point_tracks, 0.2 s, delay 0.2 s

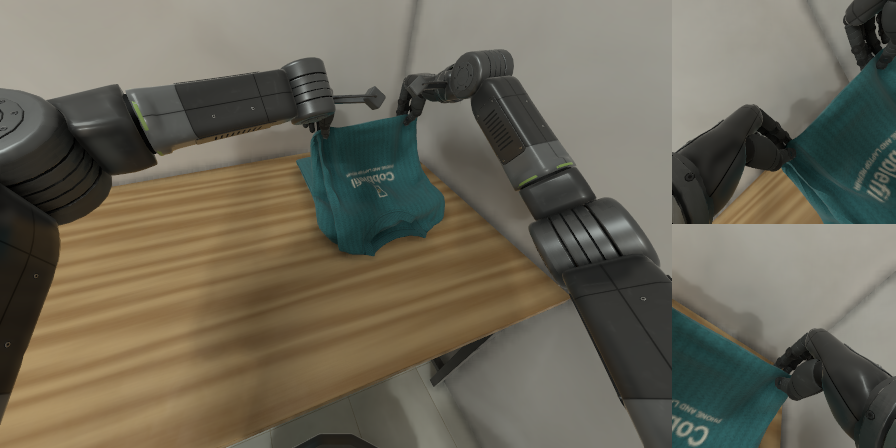R 168 -271 626, -14 36 92, -31 -90 30, 3, tips 10 31 124, 24 48 125, 3 51 127, -13 49 122, -28 49 109. L -27 -218 573, 0 34 94, 0 94 -34, 1, tips 18 -36 125, 21 -53 126, 4 -50 126, -13 -47 122, -27 -49 109. Base. Head 0 35. Camera 461, 0 -71 -71
0: (424.8, 70.9, 0.515)
1: (404.0, 118.5, 0.623)
2: (400.4, 111.3, 0.630)
3: (0.010, 0.031, 0.124)
4: (0.024, 0.048, 0.125)
5: (0.003, 0.051, 0.127)
6: (-0.013, 0.049, 0.122)
7: (-0.028, 0.049, 0.109)
10: (320.7, 82.8, 0.460)
11: (323.3, 131.7, 0.570)
12: (323.4, 124.3, 0.577)
13: (0.018, -0.036, 0.125)
14: (0.021, -0.053, 0.126)
15: (0.004, -0.050, 0.126)
16: (-0.013, -0.047, 0.122)
17: (-0.027, -0.049, 0.109)
base: (0.000, 0.000, 0.000)
head: (-0.001, 0.611)

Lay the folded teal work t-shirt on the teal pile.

0: (418.6, 76.1, 0.536)
1: (399.3, 120.8, 0.643)
2: (396.4, 114.8, 0.649)
3: (0.018, 0.057, 0.115)
4: (0.019, 0.035, 0.119)
5: (0.005, 0.041, 0.122)
6: (-0.013, 0.047, 0.122)
10: (318.3, 87.8, 0.480)
11: (321.3, 134.0, 0.590)
12: (321.4, 127.1, 0.597)
13: (0.018, -0.061, 0.115)
14: (0.020, -0.038, 0.120)
15: (0.005, -0.042, 0.122)
17: (-0.028, -0.049, 0.109)
head: (-0.003, 0.612)
